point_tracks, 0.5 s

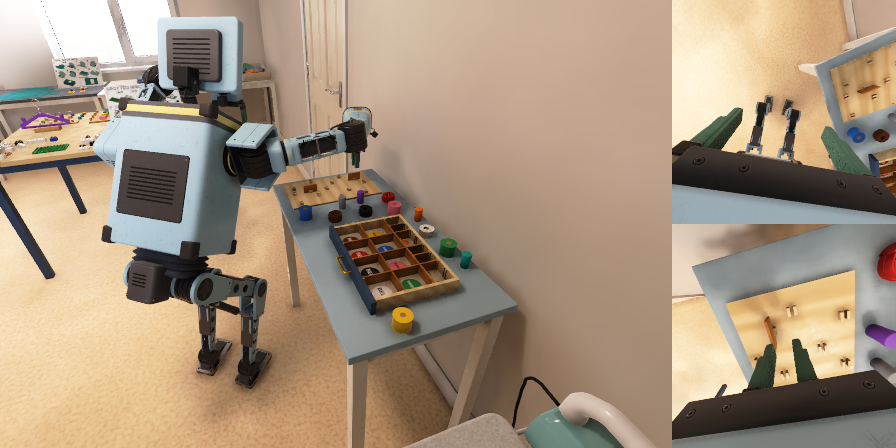R 89 -272 1577, 3 84 54, 32 50 -80, 24. L -423 -409 1416, 2 84 54, 95 15 -27, 110. Base. Camera 720, -2 -84 -54
0: (354.7, 137.2, 1.513)
1: (352.8, 161.2, 1.595)
2: (356.4, 164.8, 1.560)
10: (225.2, 91.5, 1.351)
11: (245.0, 123.5, 1.399)
12: (217.1, 121.2, 1.434)
base: (0.000, 0.000, 0.000)

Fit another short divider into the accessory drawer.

0: (353.0, 140.9, 1.542)
1: (351.2, 164.2, 1.626)
2: (354.8, 167.9, 1.590)
10: (225.2, 91.4, 1.351)
11: (245.0, 123.4, 1.399)
12: (217.1, 121.1, 1.434)
